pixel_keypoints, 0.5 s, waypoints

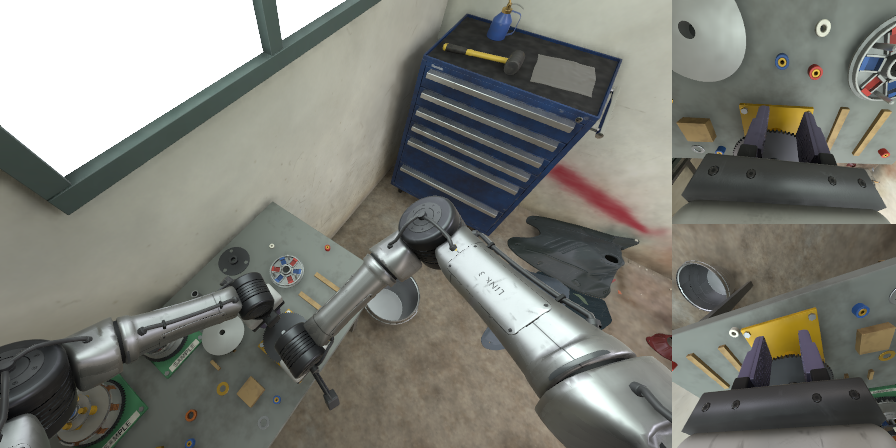R -67 325 683, 0 52 85, -69 62 -38, 36. L -178 233 736, -3 50 87, 68 -63 38, 36. Base. Head -24 59. Camera 824, 0 -52 -85

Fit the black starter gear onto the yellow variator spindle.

R467692566479690554465713560 L426624559442632547428652552 B500500500
